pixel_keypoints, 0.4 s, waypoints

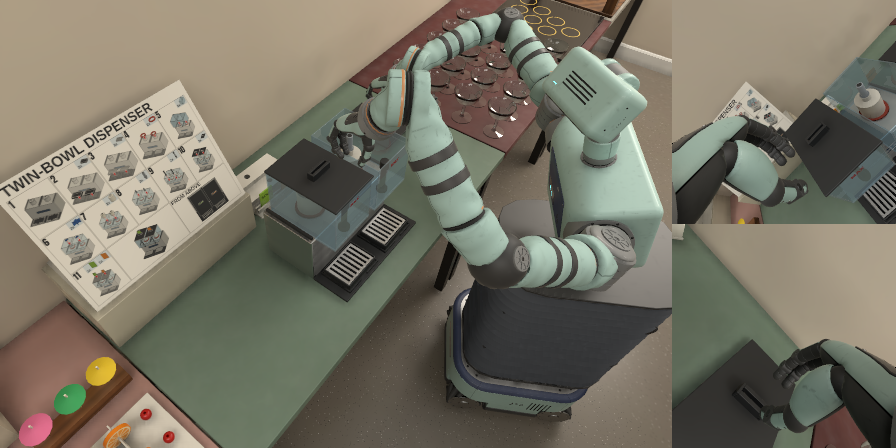R 130 -364 1451, 0 62 78, -79 -48 38, 30, tips 12 18 104, 20 61 106, 5 60 105. L 29 -120 842, -1 63 78, 78 49 -38, 26, tips 13 -20 105, 20 -58 105, 5 -59 105. Base. Camera 1807, 1 -62 -78

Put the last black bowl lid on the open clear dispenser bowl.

R540291537544344535531335535t500500500 L518315499525405501506390499t500500500i500501500m500500500 B500500500
